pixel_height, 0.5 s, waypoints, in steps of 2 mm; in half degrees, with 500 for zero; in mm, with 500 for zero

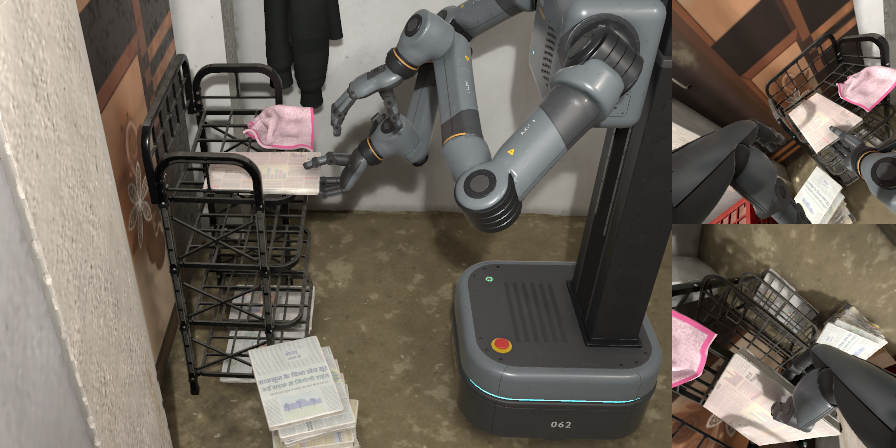R -68 939 1470, -100 -1 1, -1 100 -6, 15, tips 17 31 124, 25 62 125, 6 63 125, -14 64 121. L 56 743 1343, 0 100 0, 100 0 -4, 96, tips 17 13 122, 29 -106 123, 6 -107 125, -18 -107 121. Camera 1544, -1 59 80, 100 1 0

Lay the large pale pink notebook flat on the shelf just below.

R309171303500501500485t503523492i499484494m500490497r500491499 L367122400
